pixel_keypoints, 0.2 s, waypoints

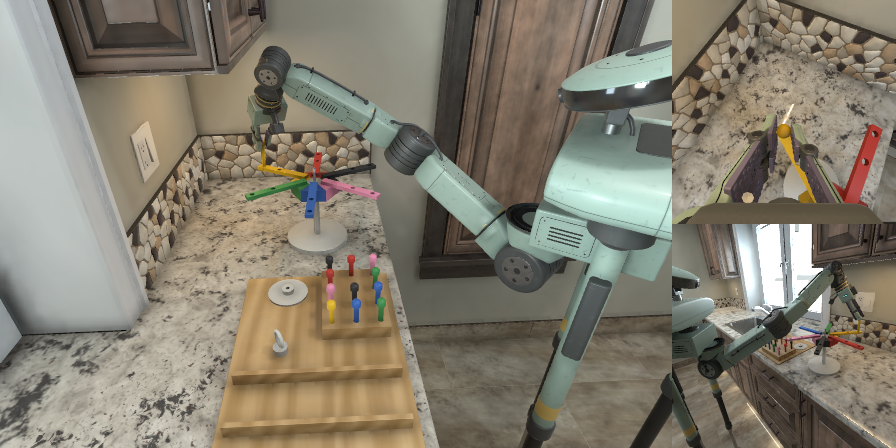R -198 -225 1122, -24 48 84, 88 -26 40, 17. Base. Camera 654, -2 -85 -52

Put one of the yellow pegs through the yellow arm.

R432341512422388513432385510 B500500500
